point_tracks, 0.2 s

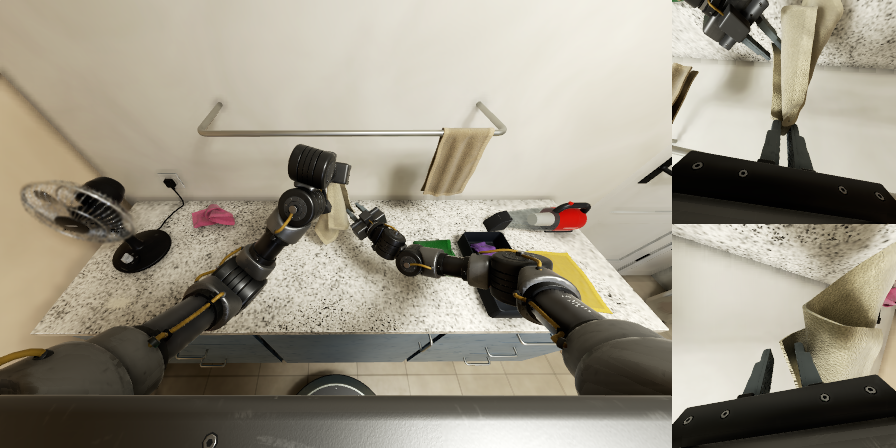R 64 -54 813, -46 -55 70, -81 58 -8, 30. L -5 -142 631, 20 -16 97, -97 -19 16, 11. Base. Head 0 50. Camera 1042, 0 -64 -77
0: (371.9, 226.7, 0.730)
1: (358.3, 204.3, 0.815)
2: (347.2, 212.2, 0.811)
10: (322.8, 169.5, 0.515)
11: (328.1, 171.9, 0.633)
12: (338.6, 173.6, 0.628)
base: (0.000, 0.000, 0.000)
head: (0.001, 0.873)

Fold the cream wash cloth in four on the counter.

0: (374.6, 223.5, 0.733)
1: (357.6, 203.4, 0.820)
2: (347.4, 212.1, 0.812)
10: (322.9, 169.5, 0.515)
11: (328.8, 171.9, 0.633)
12: (338.1, 173.4, 0.629)
head: (0.003, 0.873)
